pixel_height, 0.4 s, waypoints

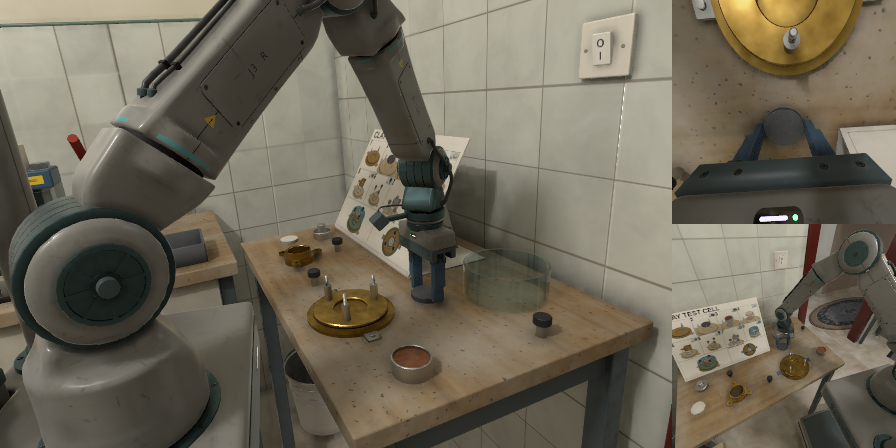R 135 355 703, 0 100 -1, -37 1 93, 57. Base. Camera 372, -3 30 96, 100 9 0

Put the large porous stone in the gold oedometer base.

R411265066500500500492 B500500500
